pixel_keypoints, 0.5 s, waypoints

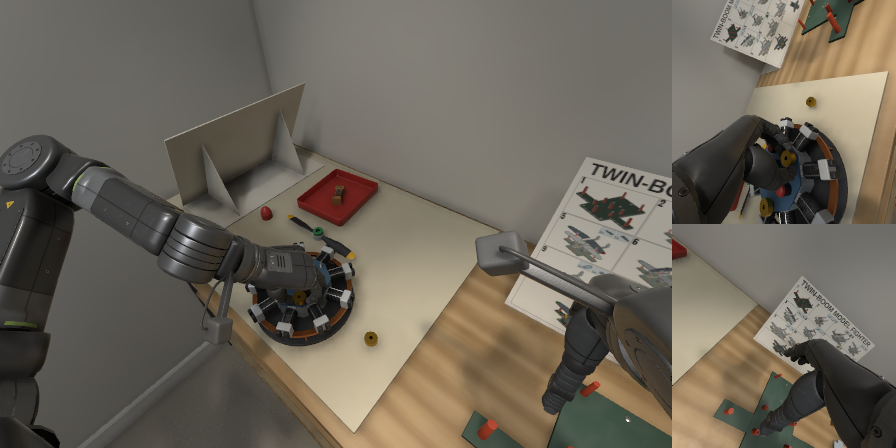R 240 131 309, 8 73 68, 67 -54 51, 96, tips 15 -12 123, 21 106 124, 4 106 125, -13 107 122, -28 104 102. L -67 131 544, 2 55 83, -98 18 -10, 21, tips 15 -29 125, 24 -65 125, 7 -65 125, -9 -40 66, -21 -39 59. Base. Camera 1398, -8 -73 -68

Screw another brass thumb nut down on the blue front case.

R805586499 L457562501457610497468602501t502485496i499507499m499507498r500500497l500500498 B500500500
